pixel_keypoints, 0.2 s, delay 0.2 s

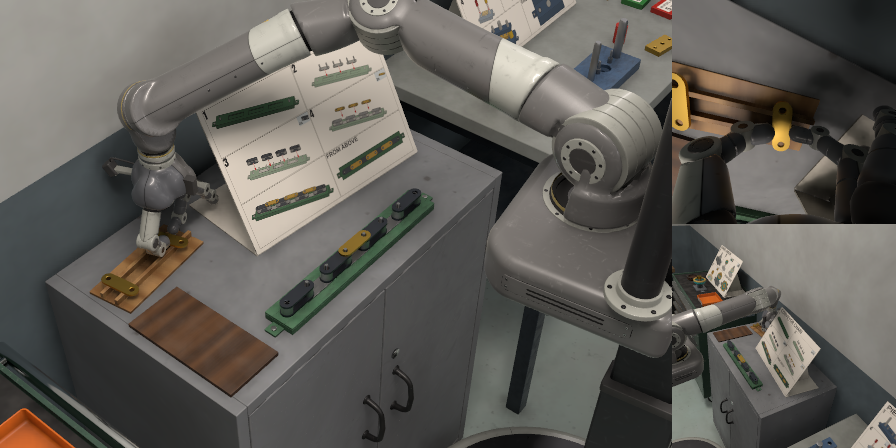R -293 24 1742, 0 74 67, 33 -63 70, 16, tips 0 -24 158, 30 117 163, 0 16 160, -30 116 164. Base. Camera 1210, 0 -74 -67

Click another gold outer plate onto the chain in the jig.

R324420488329506492334494486t500505498i500496503m500493497r500496503 B500500500
